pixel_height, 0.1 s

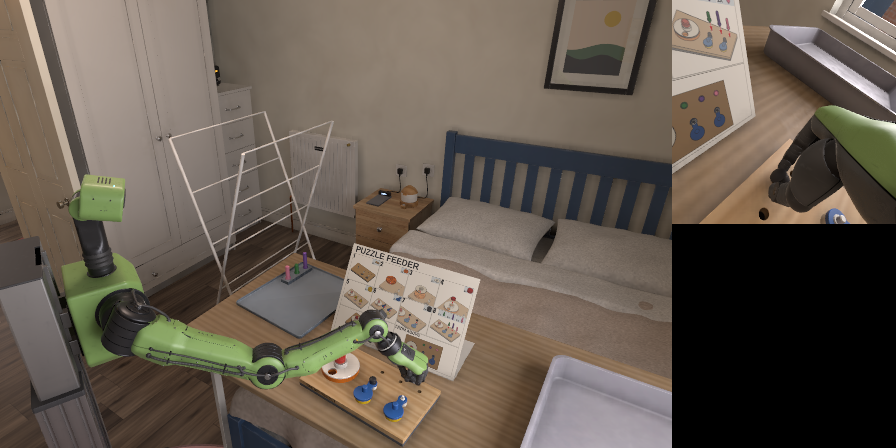R 195 948 964, 5 99 13, 95 0 -32, 6, tips 16 32 124, 15 63 126, 6 44 67, -10 42 59. Base. Camera 995, -1 44 90, 100 2 0

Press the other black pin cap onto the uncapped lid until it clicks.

R412378047510514496494t501506498i501494498m500500500r500500500
